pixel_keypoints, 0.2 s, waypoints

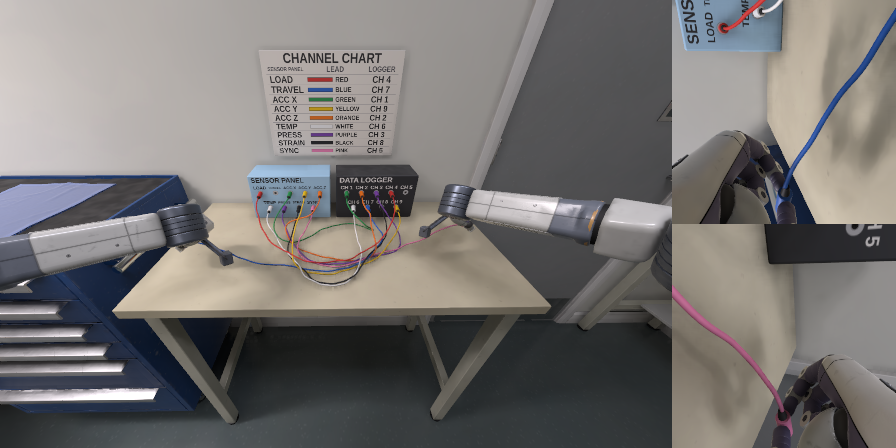R 400 4 684, 74 51 43, -10 -55 83, 3, tips 18 34 106, 19 58 108, 6 44 66, -9 40 59, -21 40 53. L -400 50 602, -73 49 47, -17 55 -82, 2, tips 18 -34 106, 19 -58 108, 7 -43 66, -10 -40 59, -21 -40 53. Base. Head 0 34. Camera 432, 0 -83 -55

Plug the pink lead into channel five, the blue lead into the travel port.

R611459465630490494627487482t500503498i501496498m500500498r499501499l500500500 L370479465351511496356507484t500497498i501504498m500500498r500499498l500500500 B500499500 E501501
